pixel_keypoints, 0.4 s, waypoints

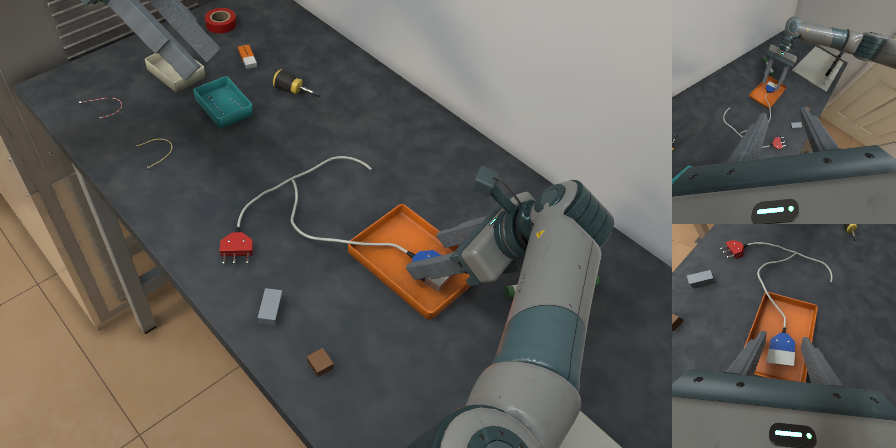R 137 43 994, -48 18 86, 65 -59 49, 64. L -168 -202 842, 67 70 26, -19 50 -84, 60. Camera 829, 0 -64 -77

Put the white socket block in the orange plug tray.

R684482415602537423637481426 L287139500349265500372236500
